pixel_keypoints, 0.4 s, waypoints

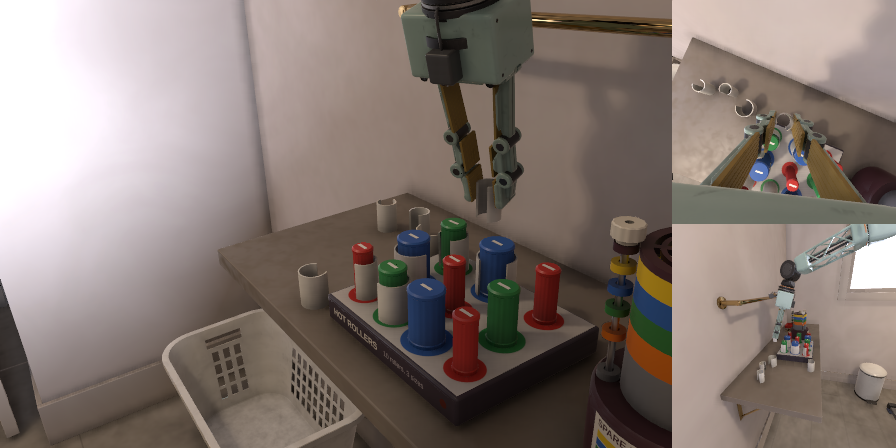R 199 -53 789, 25 79 56, 71 24 -66, 32. Camera 439, -7 -91 -41

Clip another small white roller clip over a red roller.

R706340271704486282722493305
